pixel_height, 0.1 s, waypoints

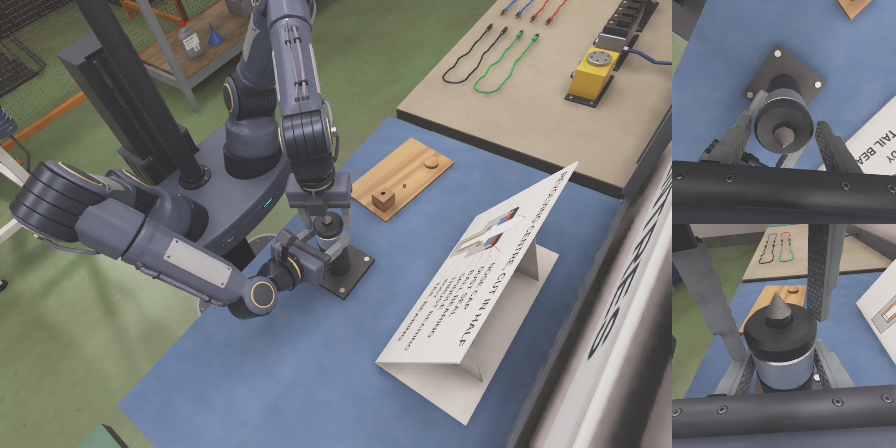R -108 700 498, 55 34 77, 81 0 -58, 58. L -108 657 499, 0 100 0, 99 0 -11, 67. Base. Camera 832, -11 79 60, 99 14 0

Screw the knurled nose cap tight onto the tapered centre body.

R329234133499500500488 L327221176500495500500 B501499500
